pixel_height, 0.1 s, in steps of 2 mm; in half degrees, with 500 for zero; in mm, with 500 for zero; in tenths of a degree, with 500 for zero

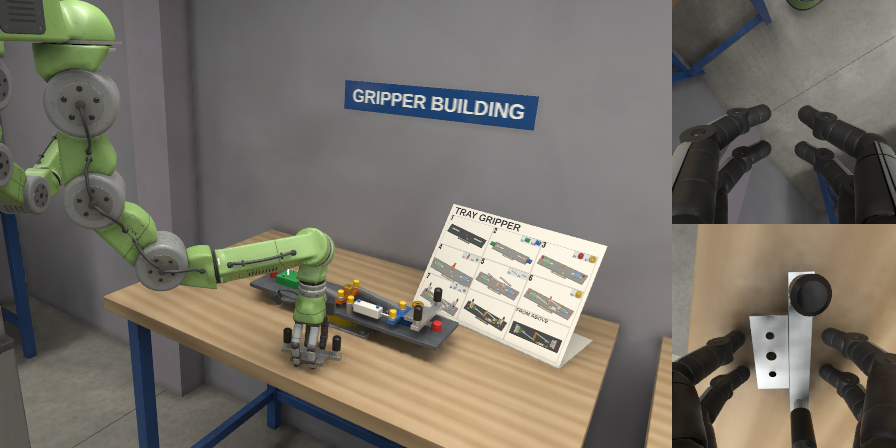R -32 669 1073, 0 100 0, 23 0 97, 66, tips 18 -41 147, 18 41 147, -18 41 147, -18 -41 146. L -733 523 1560, 0 100 0, -92 0 -39, 23, tips 19 19 146, 18 -19 146, -18 -19 146, -18 18 146. Base. Camera 1534, 1 32 95, 100 -4 0

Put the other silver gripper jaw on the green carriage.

R309351432500500500497t500503500i500497500m500497500r500503500 L086213505500500500499t500500500i500499500m500500500r500500500 B500500500
